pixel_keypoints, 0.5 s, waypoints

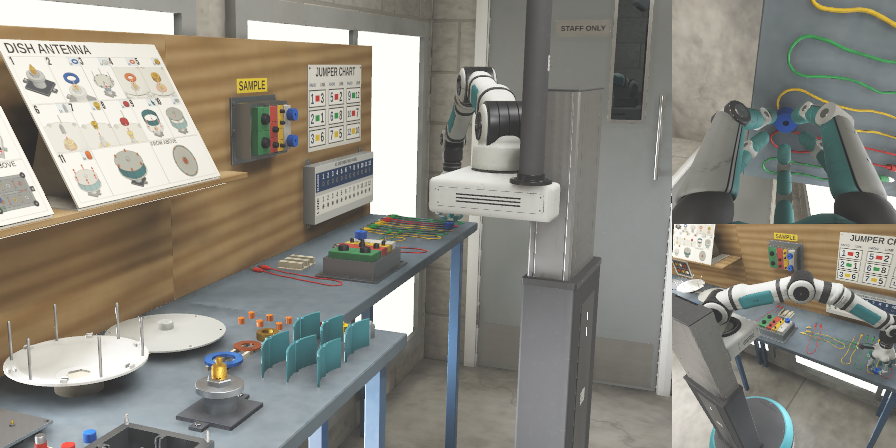R 378 -28 2735, -1 98 19, -44 -17 88, 39, tips 0 -28 146, 26 -8 146, 16 22 146, -16 23 146, -26 -8 147. Base. Camera 540, 0 -98 -19

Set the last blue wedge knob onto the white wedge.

R614432499618488499608484499t500500500i500500500m500500500r500500500l500500500 B500500500
